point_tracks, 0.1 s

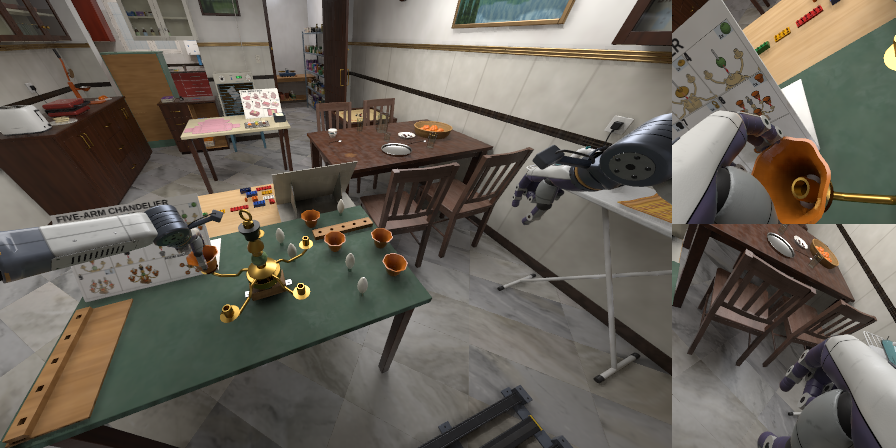R 418 -31 503, 2 71 71, 17 -70 70, 26, tips 15 18 124, 15 76 125, 7 43 74, -10 40 66, -21 39 59. L -411 101 692, 4 80 60, 53 50 -69, 75, tips 14 -2 124, 24 -93 125, 6 -90 125, -10 -43 56, -22 -42 51. Base. Head 0 40. Camera 1476, 0 -77 -64
0: (557.7, 160.9, 0.418)
1: (525.5, 216.2, 0.487)
2: (516.9, 202.7, 0.519)
3: (0.015, 0.018, 0.124)
4: (0.015, 0.076, 0.125)
5: (0.007, 0.043, 0.074)
6: (-0.010, 0.040, 0.066)
7: (-0.021, 0.039, 0.059)
10: (184.4, 225.1, 0.619)
11: (203.7, 265.4, 0.659)
12: (200.1, 247.0, 0.724)
13: (0.014, -0.002, 0.124)
14: (0.024, -0.093, 0.125)
15: (0.006, -0.090, 0.125)
16: (-0.010, -0.043, 0.056)
17: (-0.022, -0.042, 0.051)
base: (0.000, 0.000, 0.000)
head: (-0.002, 0.693)

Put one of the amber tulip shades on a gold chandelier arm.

0: (557.3, 160.7, 0.418)
1: (525.2, 216.1, 0.487)
2: (516.6, 202.5, 0.519)
4: (0.015, 0.076, 0.126)
6: (-0.010, 0.041, 0.066)
7: (-0.022, 0.039, 0.060)
10: (184.5, 225.3, 0.620)
11: (203.9, 266.3, 0.657)
12: (200.0, 246.7, 0.727)
13: (0.014, 0.002, 0.124)
14: (0.024, -0.097, 0.125)
15: (0.006, -0.095, 0.125)
16: (-0.010, -0.044, 0.056)
